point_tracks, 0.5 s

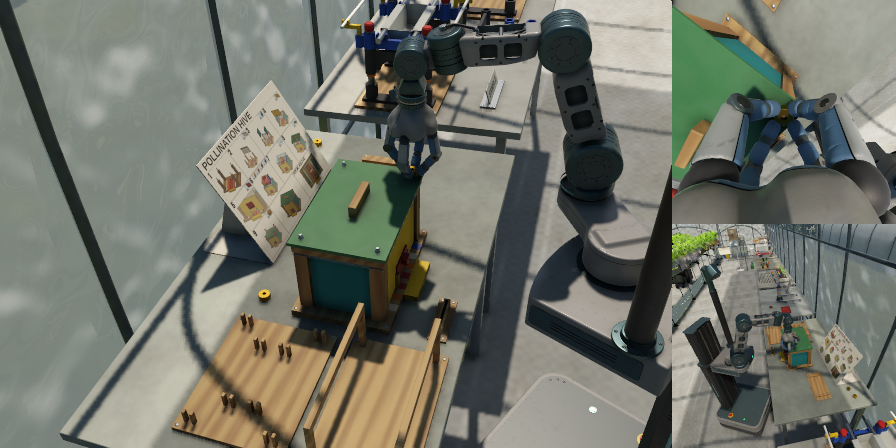R 171 -129 1510, 7 78 62, 90 22 -38, 21, tips 0 -20 157, 20 0 157, 0 20 157, -20 0 157. Base. Camera 1061, -7 -78 -62
0: (411.1, 118.8, 1.435)
1: (402.7, 163.8, 1.518)
2: (419.8, 167.2, 1.502)
3: (0.000, -0.020, 0.157)
4: (0.020, 0.000, 0.157)
5: (0.000, 0.020, 0.157)
6: (-0.020, 0.000, 0.157)
base: (0.000, 0.000, 0.000)

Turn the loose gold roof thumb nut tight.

0: (411.3, 118.4, 1.435)
1: (409.5, 162.9, 1.517)
2: (412.8, 167.5, 1.502)
3: (0.000, 0.004, 0.142)
4: (-0.017, 0.000, 0.131)
5: (0.000, -0.017, 0.130)
6: (0.016, 0.000, 0.130)
